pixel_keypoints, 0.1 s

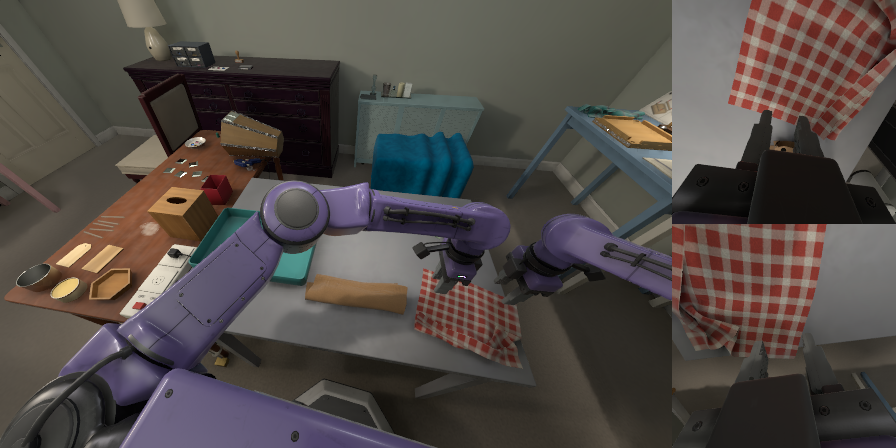R 418 162 550, 0 66 75, 11 -74 66, 42. L 262 147 563, -1 70 72, -18 71 -69, 28. Base. Camera 590, 0 -66 -75

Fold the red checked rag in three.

R697562492670619493660583493 L618548490601604489598578490 B510500489
